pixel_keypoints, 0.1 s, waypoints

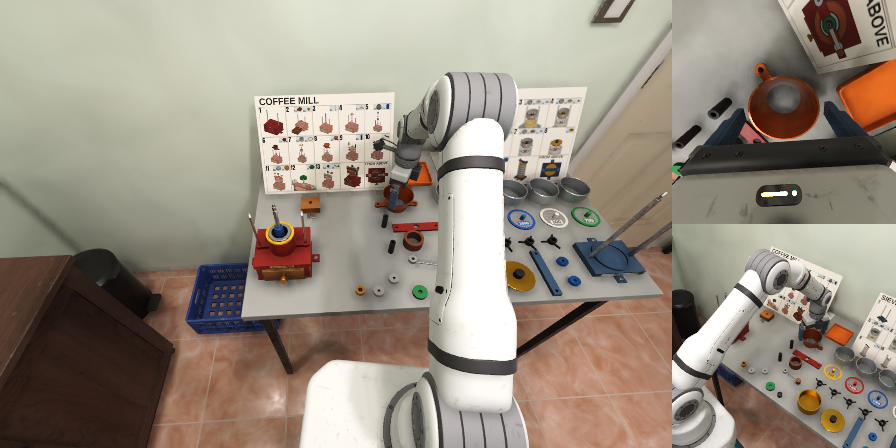R 194 -98 947, -1 63 78, 45 -69 56, 110. Base. Camera 731, 0 -63 -78

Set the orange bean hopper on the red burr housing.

R567408505554473504568434503 B500500500
